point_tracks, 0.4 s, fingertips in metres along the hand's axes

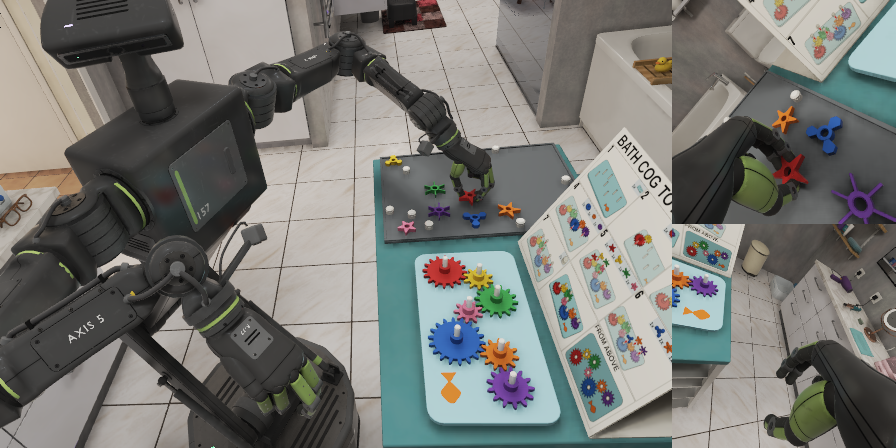R -63 216 623, 12 76 64, 81 30 -50, 45, tips 15 17 124, 24 76 125, 7 77 125, -10 40 66, -22 39 59. L 312 -70 1120, 12 75 65, -93 -15 34, 17, tips 16 -30 123, 24 -63 125, 5 -61 124, -9 -40 63, -21 -39 56. Base. Camera 738, -12 -76 -64
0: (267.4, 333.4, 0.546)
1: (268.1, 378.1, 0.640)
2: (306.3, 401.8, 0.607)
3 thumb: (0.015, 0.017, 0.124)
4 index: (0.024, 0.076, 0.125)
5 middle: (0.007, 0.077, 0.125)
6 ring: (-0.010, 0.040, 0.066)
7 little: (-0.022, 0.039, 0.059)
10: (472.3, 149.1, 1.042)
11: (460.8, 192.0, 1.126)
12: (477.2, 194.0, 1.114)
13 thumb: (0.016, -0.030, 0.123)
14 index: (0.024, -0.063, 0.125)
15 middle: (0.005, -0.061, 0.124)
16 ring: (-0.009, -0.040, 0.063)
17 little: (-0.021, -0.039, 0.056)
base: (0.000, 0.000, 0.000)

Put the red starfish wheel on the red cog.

0: (267.1, 333.2, 0.546)
1: (267.8, 377.8, 0.640)
2: (306.1, 401.7, 0.607)
3 thumb: (0.015, 0.016, 0.124)
4 index: (0.024, 0.077, 0.125)
10: (470.1, 154.1, 0.972)
11: (461.8, 199.6, 1.054)
12: (471.9, 201.7, 1.045)
13 thumb: (0.017, -0.045, 0.119)
14 index: (0.022, -0.053, 0.122)
15 middle: (0.006, -0.053, 0.121)
16 ring: (-0.010, -0.040, 0.058)
17 little: (-0.020, -0.039, 0.053)
